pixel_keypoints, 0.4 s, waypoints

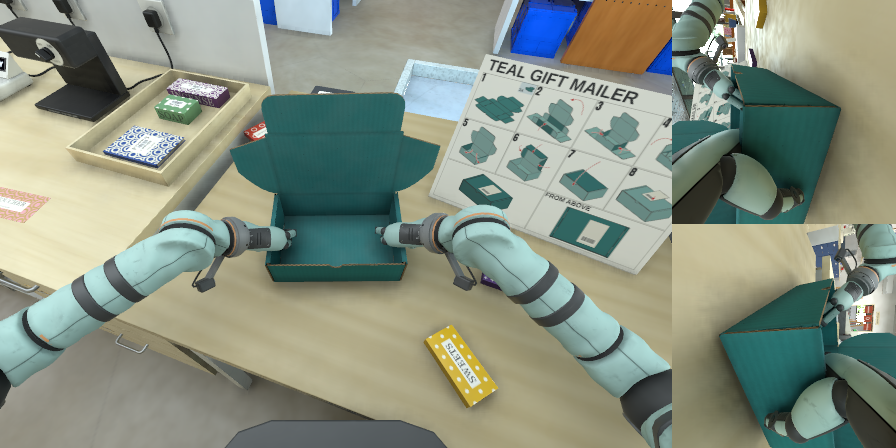R 117 22 623, 6 -2 100, -100 -6 6, 5, tips 12 30 104, 18 46 104, 4 49 103. L -115 26 624, 0 -6 100, -100 1 0, 5, tips 12 -30 104, 18 -47 104, 3 -48 104. Base. Head 0 45. Camera 548, 0 -61 -80

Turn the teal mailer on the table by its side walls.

R565521501561516501551514500t503514495i499492497m500498500 L427529501436518501446517501t501484494i499507498m500503498 B532554380
